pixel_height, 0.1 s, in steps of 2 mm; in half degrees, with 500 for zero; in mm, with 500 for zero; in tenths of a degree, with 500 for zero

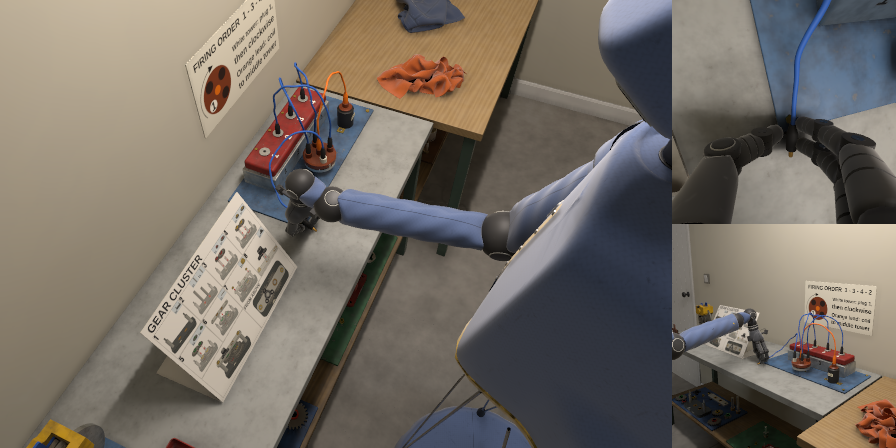R -105 1342 996, -3 97 25, 63 -17 76, 16, tips 0 -13 177, 15 24 179, -15 27 178. Base. Camera 2148, -1 80 60, 100 1 0

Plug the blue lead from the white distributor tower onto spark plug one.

R303224401499500500484t500510495i500490497m500490498 B500500500
